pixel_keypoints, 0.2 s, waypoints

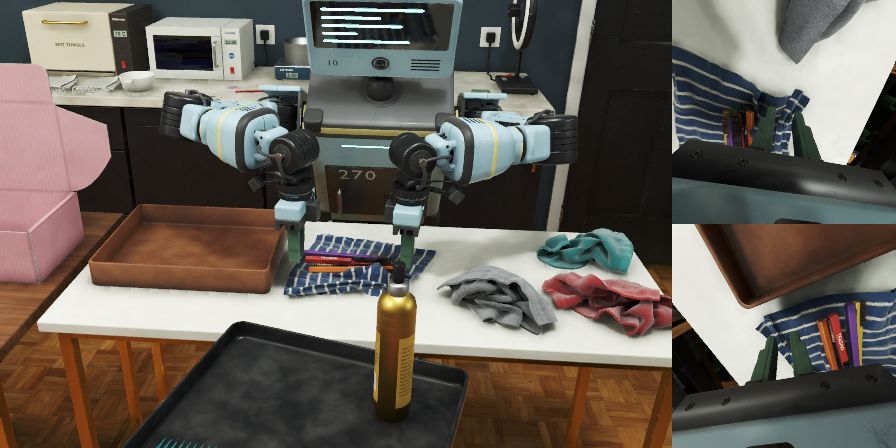R -76 57 1282, 0 91 41, 23 -40 89, 18. L 137 66 1271, 0 91 42, -22 41 -88, 23. Base. Camera 1477, 1 -90 -43

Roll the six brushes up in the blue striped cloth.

R464439514461531512468516515 L575446509569540507573524511
